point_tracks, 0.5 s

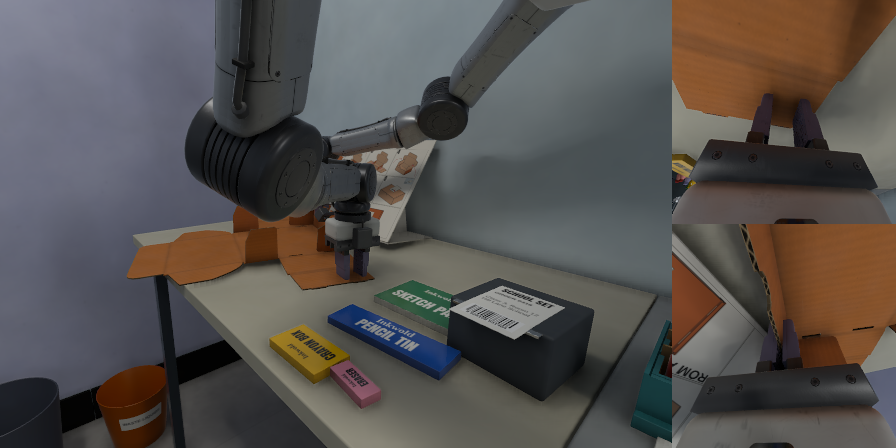R -42 -32 966, -6 96 27, -92 5 -39, 3. L 31 90 681, -1 97 23, 89 -10 44, 28. Base. Camera 260, 1 -97 -23
0: (321.9, 168.7, 0.933)
1: (323.8, 211.4, 0.970)
2: (316.0, 211.8, 0.961)
10: (351.9, 209.1, 0.654)
11: (360.8, 266.7, 0.692)
12: (339.8, 270.4, 0.671)
base: (0.000, 0.000, 0.000)

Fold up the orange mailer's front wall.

0: (324.3, 167.2, 0.939)
1: (326.6, 209.3, 0.980)
2: (320.1, 209.9, 0.971)
10: (358.9, 213.5, 0.659)
11: (367.7, 270.3, 0.698)
12: (346.5, 274.4, 0.675)
